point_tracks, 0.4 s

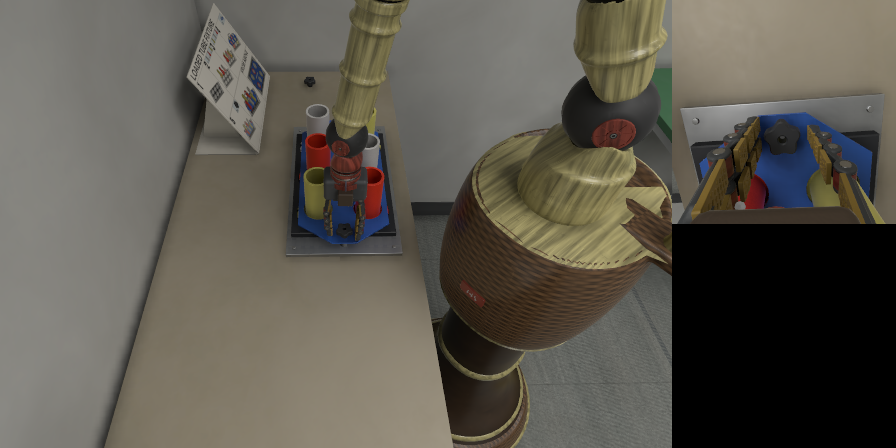R 19 10 1055, -1 64 76, -100 -1 0, 54. Base. Camera 895, 1 -64 -77
0: (344.0, 192.2, 0.963)
1: (358.3, 227.3, 1.055)
2: (327.3, 226.9, 1.055)
base: (0.000, 0.000, 0.000)

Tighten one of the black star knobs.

0: (344.4, 192.4, 0.963)
1: (352.7, 224.9, 1.059)
2: (333.3, 229.7, 1.049)
